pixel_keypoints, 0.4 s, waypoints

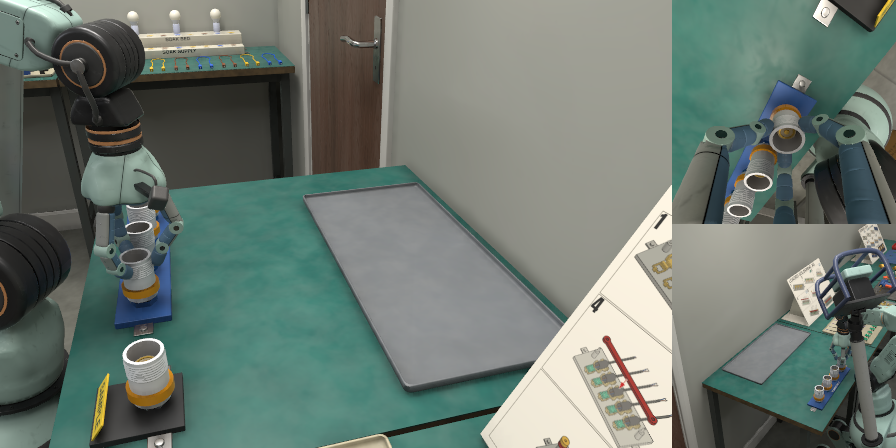R -255 43 712, 0 89 46, -97 10 -21, 33, tips 0 -21 146, 23 13 146, -22 13 146. Base. Camera 444, 0 -89 -46

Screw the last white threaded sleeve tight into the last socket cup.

R287420500326544502279553498t500498500i502501500m498501500 B500500500
